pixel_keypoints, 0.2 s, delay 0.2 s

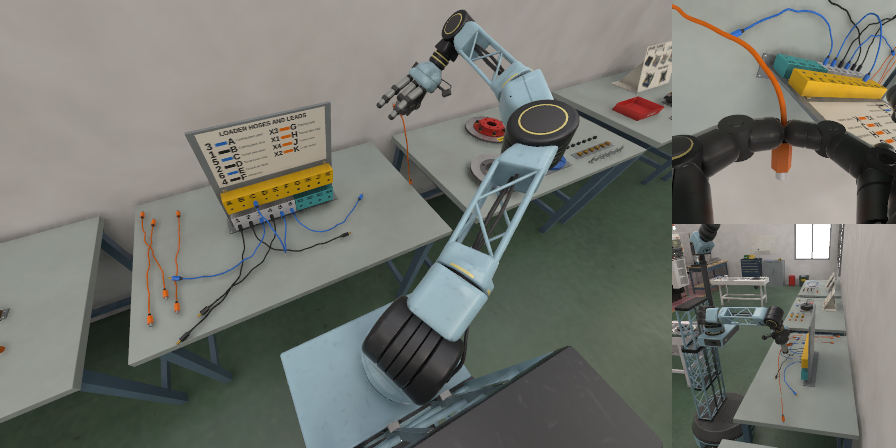R 232 -403 931, -52 64 57, -62 17 -76, 0, tips 0 -12 158, 30 94 177, 0 10 160, -30 98 176. Base. Camera 914, 0 -62 -78

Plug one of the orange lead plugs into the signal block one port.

R561336543541377540538376541t500519487m500470477r500500500 B500500500
